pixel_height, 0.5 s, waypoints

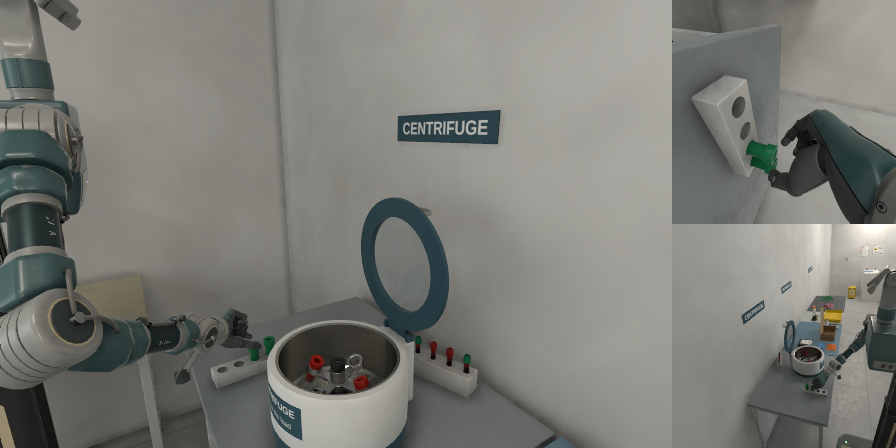R -228 521 868, 68 56 47, -57 1 82, 24, tips 15 20 124, 15 74 125, 6 44 74, -10 40 66, -21 39 59. Base. Camera 605, -1 25 97, 100 3 0

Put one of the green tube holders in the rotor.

R251344070499500501487t500508500i500491500m500500499r500500500l500500500 B500500500
